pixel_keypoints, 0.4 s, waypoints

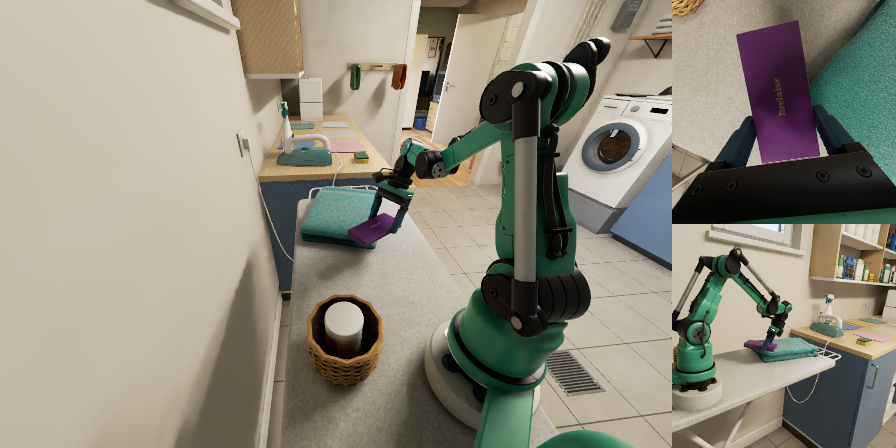R 116 -4 577, -29 90 32, -63 -43 65, 59. Camera 1288, 0 -83 -56

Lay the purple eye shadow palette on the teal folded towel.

R550416579533486602526467602
